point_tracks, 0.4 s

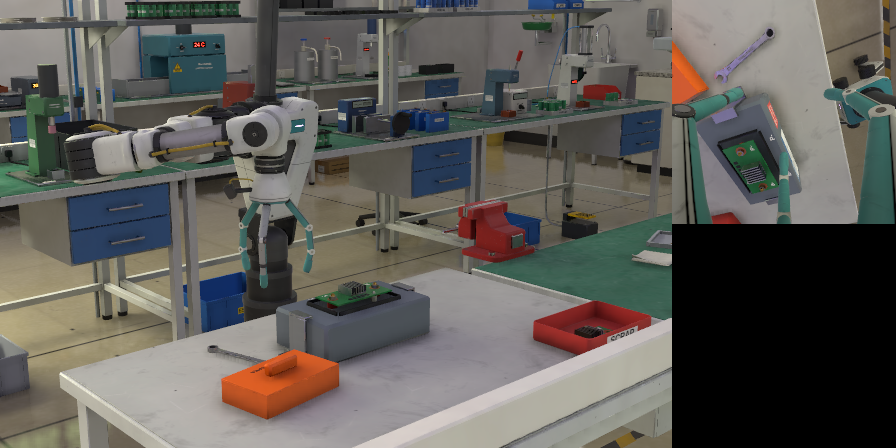R -127 94 1886, 1 97 24, 16 -24 96, 129, tips 0 -72 200, 61 35 199, -61 35 199. Base. Camera 671, -1 -97 -23
0: (270.0, 211.7, 1.857)
1: (262.8, 281.2, 1.815)
2: (279.7, 259.8, 1.957)
3: (0.000, -0.072, 0.200)
4: (0.061, 0.035, 0.199)
5: (-0.061, 0.035, 0.199)
base: (0.000, 0.000, 0.000)

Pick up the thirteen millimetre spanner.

0: (257.9, 219.6, 1.811)
1: (274.0, 286.6, 1.792)
2: (246.0, 272.9, 1.885)
3: (0.000, -0.053, 0.200)
4: (0.044, 0.025, 0.199)
5: (-0.043, 0.025, 0.199)
